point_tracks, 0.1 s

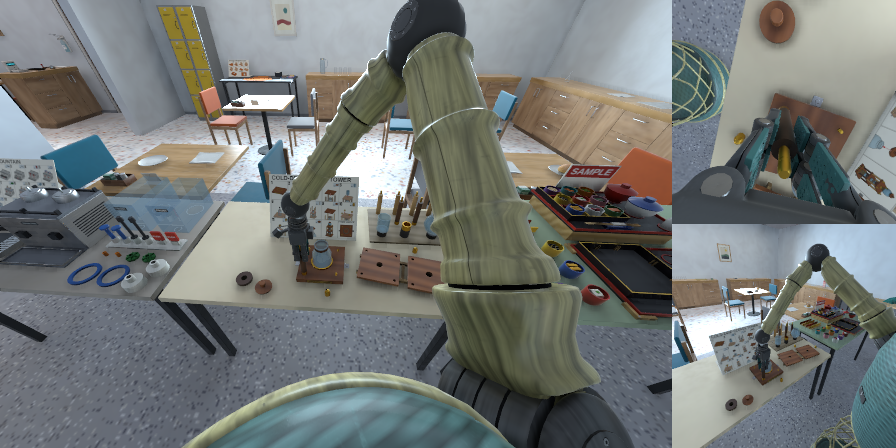R -129 113 838, -2 76 65, 2 -65 76, 21. Base. Head -27 41. Camera 773, 0 -76 -65
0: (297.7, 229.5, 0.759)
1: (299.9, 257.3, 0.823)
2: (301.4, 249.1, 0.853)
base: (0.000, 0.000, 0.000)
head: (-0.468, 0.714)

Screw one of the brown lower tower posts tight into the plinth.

0: (297.7, 229.0, 0.759)
1: (299.7, 254.5, 0.831)
2: (302.7, 250.9, 0.844)
